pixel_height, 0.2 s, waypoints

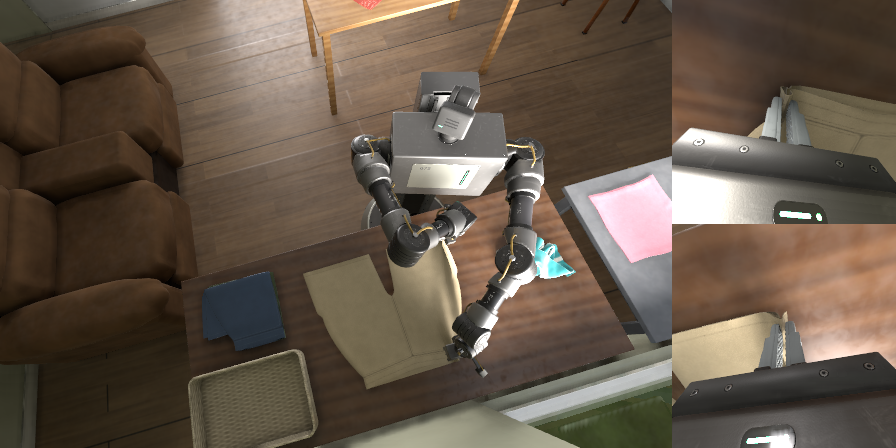R 339 1317 428, 2 99 11, 97 -4 23, 6. L 346 1332 -10, 2 99 -17, -97 -2 -25, 8. Base. Camera 1367, -6 93 35, 100 7 0

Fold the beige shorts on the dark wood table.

R438236075501500494501 L453353050495500502496 B500500500
